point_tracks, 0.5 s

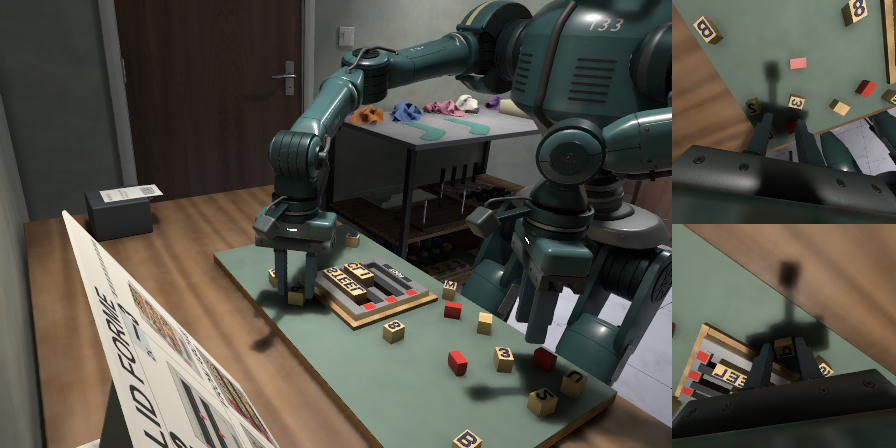R -61 97 731, -4 92 39, -98 -10 15, 32. L 233 118 569, -4 92 39, 8 -38 92, 32. Base. Camera 423, 4 -92 -39
0: (295.5, 213.5, 0.684)
1: (311.7, 288.2, 0.727)
2: (278.9, 284.1, 0.735)
10: (551.4, 229.6, 0.522)
11: (523.7, 309.7, 0.593)
12: (536.5, 334.6, 0.545)
base: (0.000, 0.000, 0.000)

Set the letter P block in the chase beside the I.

0: (295.6, 213.9, 0.685)
1: (306.1, 287.8, 0.729)
2: (284.6, 285.2, 0.734)
